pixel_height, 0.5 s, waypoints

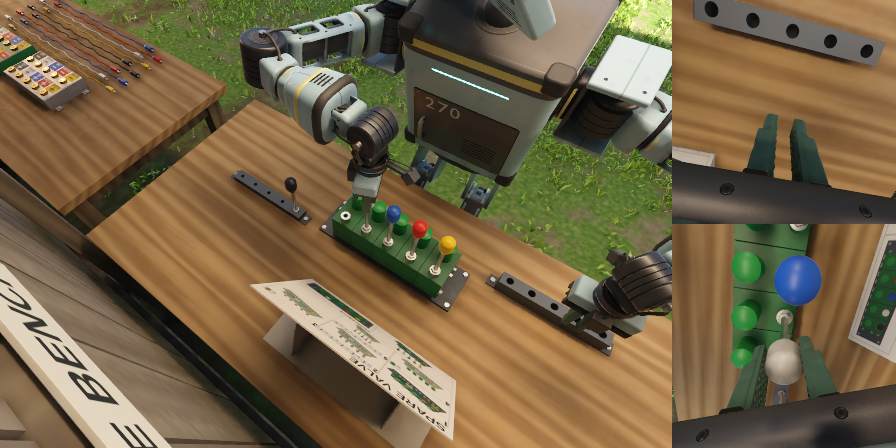R 54 674 471, 2 100 -1, -27 0 -96, 30. L 451 734 212, -1 100 0, 80 1 -60, 14. Base. Camera 904, -3 85 52, 100 3 0

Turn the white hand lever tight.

R367200230499419500512 L573321171 B500500500
